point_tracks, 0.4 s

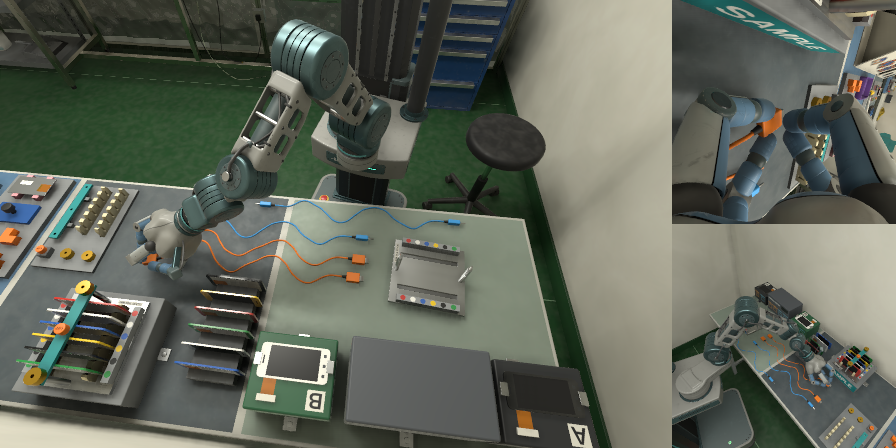R -410 67 705, -77 43 47, -54 -83 -12, 18, tips 0 -25 156, 12 0 151, 0 12 151, -24 0 156. Base. Camera 689, 0 -54 -84
0: (175.8, 230.7, 0.648)
1: (151.3, 261.2, 0.707)
2: (140.5, 246.6, 0.702)
3: (0.000, -0.025, 0.156)
4: (0.012, 0.000, 0.151)
5: (0.000, 0.012, 0.151)
6: (-0.024, 0.000, 0.156)
base: (0.000, 0.000, 0.000)

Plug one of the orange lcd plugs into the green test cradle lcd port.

0: (176.3, 223.7, 0.624)
1: (148.5, 253.8, 0.681)
2: (141.6, 244.9, 0.678)
3: (0.000, -0.017, 0.153)
4: (0.011, 0.000, 0.150)
5: (0.000, 0.011, 0.151)
6: (-0.011, 0.000, 0.150)
